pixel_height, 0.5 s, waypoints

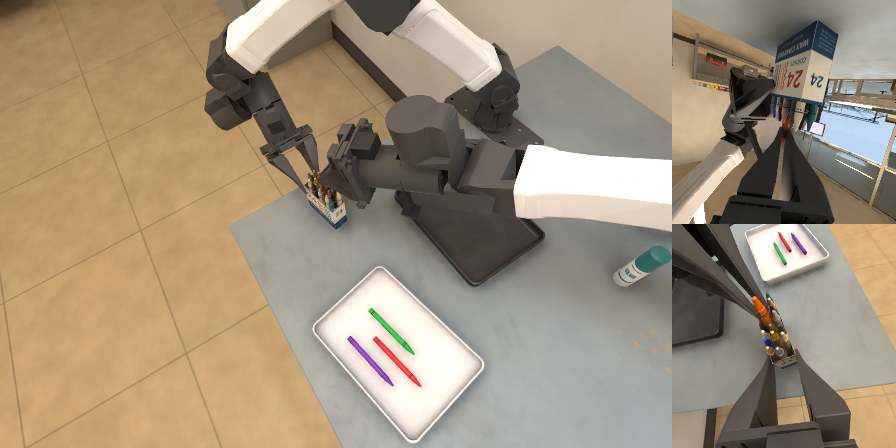R -103 548 372, 37 69 -63, -86 0 -51, 29. L -71 495 341, -89 28 37, -38 0 -92, 7. Camera 604, -10 88 47, 99 11 0

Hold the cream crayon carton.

R310182055500500500499 L325181103499500499515
